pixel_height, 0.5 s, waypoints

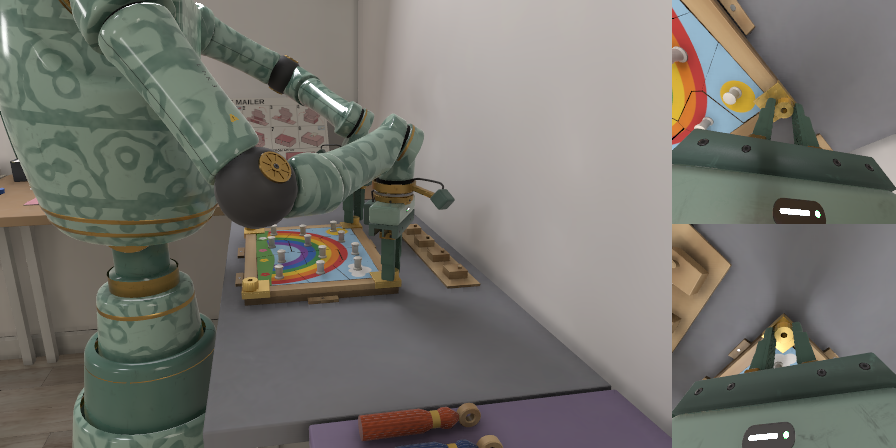R 88 317 777, -1 100 0, -37 -1 -93, 24. L 37 315 1095, -1 100 -1, 66 1 75, 25. Base. Camera 357, 0 29 96, 100 1 0

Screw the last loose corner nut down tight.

R390269040499501500516 L353215041500501500516 B500500500
